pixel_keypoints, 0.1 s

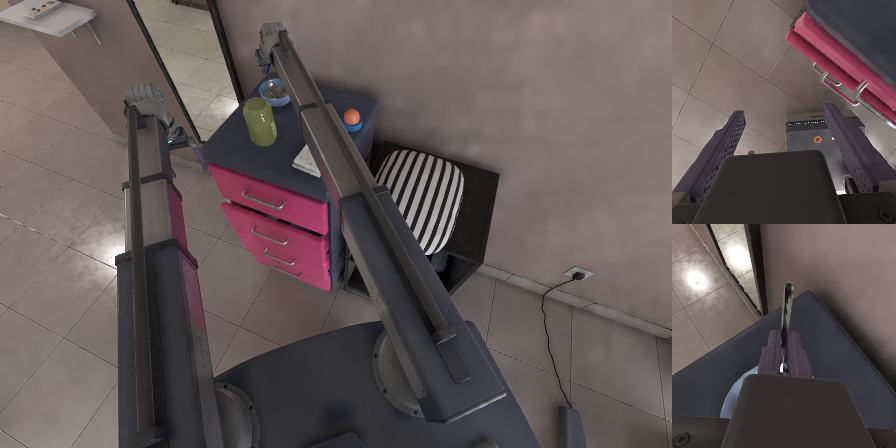R -240 -534 1065, -30 -8 95, 89 -39 24, 6. L -432 -158 900, 0 52 85, 95 -26 16, 80. Camera 702, 0 -52 -85

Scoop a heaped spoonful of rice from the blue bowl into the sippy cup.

R433247500428270501433269499 L334372500370412500335424500
